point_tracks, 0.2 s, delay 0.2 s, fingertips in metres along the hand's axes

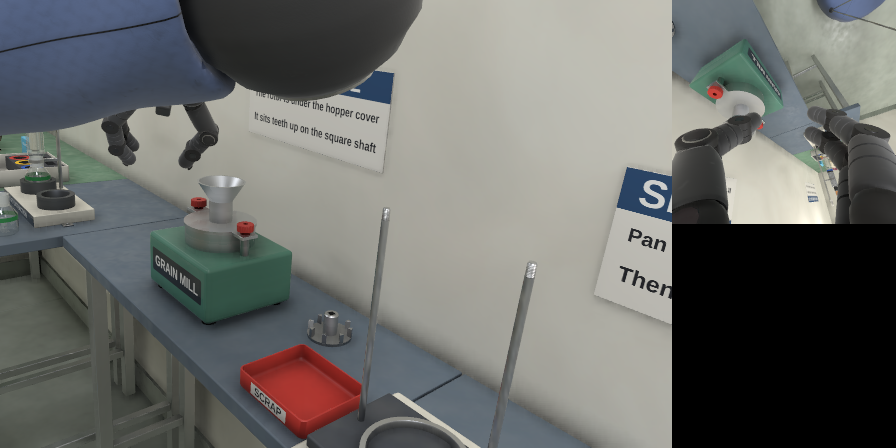R -268 -109 831, -31 66 69, -95 -15 -28, 59, tips 0 -41 176, 15 40 178, -15 40 178. Base. Camera 482, 9 -95 -31
0: (165.1, 84.7, 0.748)
1: (184.4, 155.7, 0.841)
2: (130.1, 145.9, 0.820)
3 thumb: (0.000, -0.041, 0.176)
4 index: (0.015, 0.040, 0.178)
5 middle: (-0.015, 0.040, 0.178)
base: (0.000, 0.000, 0.000)

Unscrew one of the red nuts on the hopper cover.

0: (160.4, 81.4, 0.756)
1: (182.6, 152.8, 0.848)
2: (127.9, 145.3, 0.826)
3 thumb: (0.000, -0.041, 0.177)
